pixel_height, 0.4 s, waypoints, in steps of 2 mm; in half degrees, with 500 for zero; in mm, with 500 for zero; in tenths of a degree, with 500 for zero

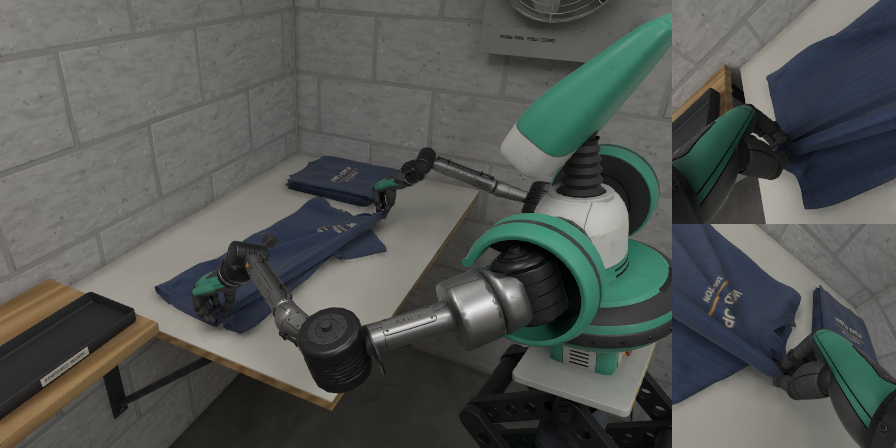R 147 714 1416, -5 100 1, -80 -5 59, 0, tips 16 40 125, 22 52 126, 2 55 129, -13 47 121, -27 49 110. L -248 730 951, 0 100 4, 87 2 -48, 0, tips 17 -40 124, 21 -55 126, 5 -53 125, -13 -47 122, -28 -49 109. Base. Camera 1563, 1 47 88, 100 -1 0

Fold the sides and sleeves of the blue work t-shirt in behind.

R380211426500500499500t505542475i496473486m503480489r500500500l500501500 L217311417500499501500t504462478i498524488m500511494r500500500l500500500 B490502495
